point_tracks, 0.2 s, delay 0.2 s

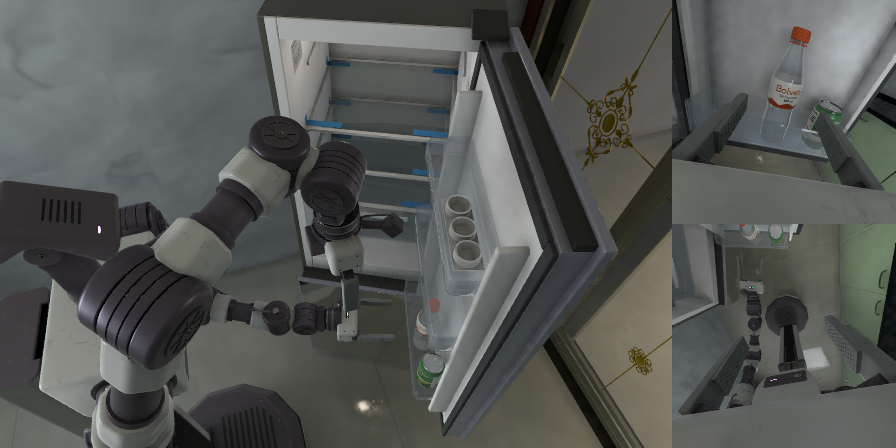R 7 83 738, 4 61 79, 27 75 -60, 104. L 144 259 1218, 100 0 -4, -3 78 -62, 92. Camera 2048, -4 -61 -79
0: (336.7, 229.5, 0.644)
1: (329.4, 243.9, 0.776)
2: (350.2, 306.2, 0.701)
10: (343.8, 318.2, 1.223)
11: (389.1, 338.1, 1.183)
12: (387.2, 300.2, 1.253)

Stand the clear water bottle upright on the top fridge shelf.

0: (336.2, 229.1, 0.644)
1: (329.1, 243.5, 0.776)
2: (349.9, 305.8, 0.702)
10: (345.4, 321.5, 1.221)
11: (391.1, 341.2, 1.181)
12: (388.7, 302.9, 1.250)
